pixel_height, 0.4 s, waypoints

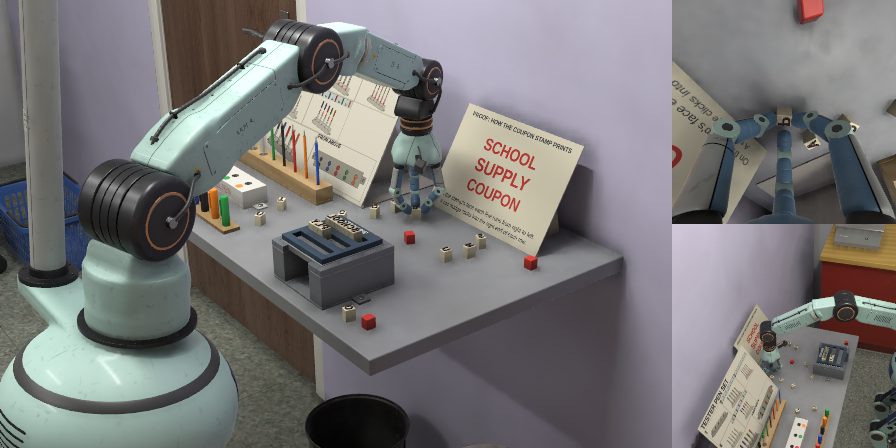R 122 843 1853, -1 100 0, -87 0 49, 17, tips 0 -18 147, 14 9 147, -12 8 145. Base. Camera 868, -2 43 90, 100 4 0

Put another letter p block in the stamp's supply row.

R415198037500504500483t500513494i485488491m512492493 B500500500
